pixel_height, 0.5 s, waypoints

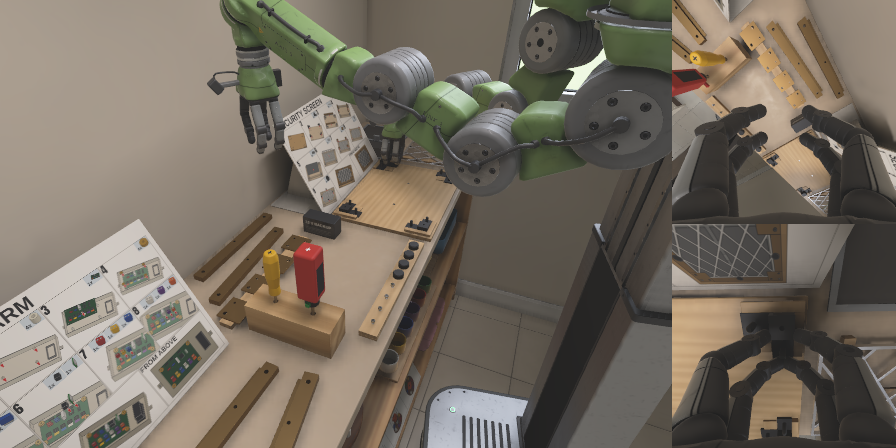R 179 639 1328, -1 100 0, 43 0 91, 22, tips 18 -20 146, 18 18 146, -18 4 146, -18 -6 146. L -156 339 810, 0 100 0, -46 0 89, 39, tips 18 27 147, 18 -27 147, -18 -27 147, -18 27 147. Base. Camera 676, -2 56 83, 100 3 0

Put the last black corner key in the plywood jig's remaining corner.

R392160032500500500485t500517493i500476490m500475485r500525485 L263139336500500500501i500500500m500500500r500500500 B500500500
